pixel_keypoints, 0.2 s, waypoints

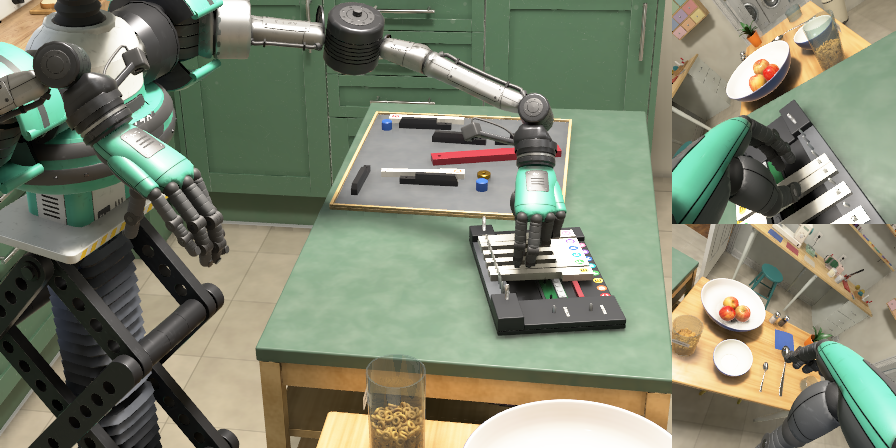R -181 15 1243, 5 89 46, 89 17 -42, 96, tips 15 -12 123, 21 106 124, 4 106 125, -13 107 122, -28 104 102. L 290 48 1739, -3 90 43, 3 -43 90, 20, tips 15 -27 125, 24 -63 126, 6 -62 125, -10 -43 57, -22 -42 51. Base. Camera 915, -4 -89 -46

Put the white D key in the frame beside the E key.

R325369500295504500381531500t500500500 L681404512672500512675519510t500498500i500499500m500497501r500503504l501502506 B500500500
